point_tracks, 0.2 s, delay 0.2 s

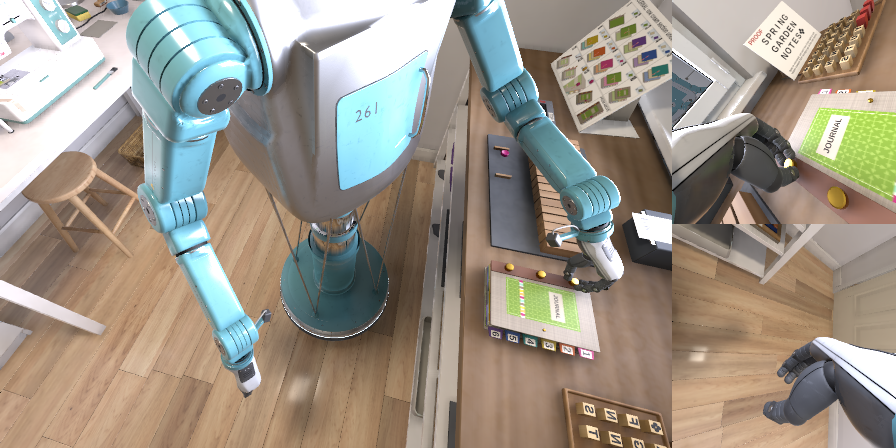R -239 360 774, -49 26 83, 40 92 -5, 40, tips 15 19 125, 21 74 125, 4 75 126. L 539 126 700, 1 54 84, -73 -57 37, 10, tips 16 -35 124, 24 -60 125, 7 -61 125. Base. Camera 1464, 0 -55 -84
0: (252.0, 374.7, 0.674)
1: (234.5, 356.3, 0.776)
2: (243.7, 378.9, 0.773)
3: (0.015, 0.019, 0.125)
4: (0.021, 0.074, 0.125)
5: (0.004, 0.075, 0.126)
10: (614.2, 255.0, 0.599)
11: (567.5, 274.8, 0.705)
12: (581.2, 283.5, 0.694)
13: (0.016, -0.035, 0.124)
14: (0.024, -0.060, 0.125)
15: (0.007, -0.061, 0.125)
base: (0.000, 0.000, 0.000)

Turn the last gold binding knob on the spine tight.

0: (251.9, 374.7, 0.675)
1: (234.3, 356.3, 0.776)
2: (243.6, 379.0, 0.773)
4: (0.021, 0.074, 0.126)
10: (615.2, 254.4, 0.598)
11: (572.1, 275.0, 0.704)
12: (578.1, 283.0, 0.694)
13: (0.016, -0.036, 0.124)
14: (0.024, -0.058, 0.124)
15: (0.007, -0.060, 0.125)
